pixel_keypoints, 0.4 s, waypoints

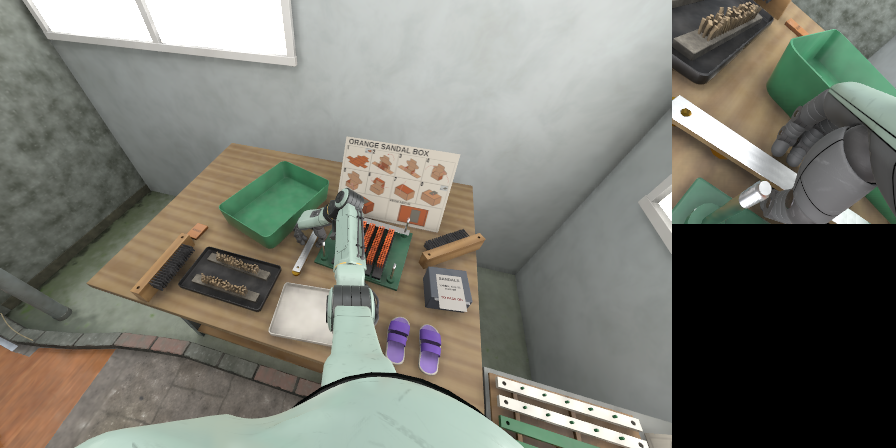R -93 65 997, -5 66 75, -94 -28 18, 38, tips 19 28 149, 31 84 149, 8 85 150, -14 48 79. Base. Head 28 48. Camera 813, 0 -67 -74

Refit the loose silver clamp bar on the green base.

R473493503480528504468523502t500503500i500498500m500497500r500500500 B500500500
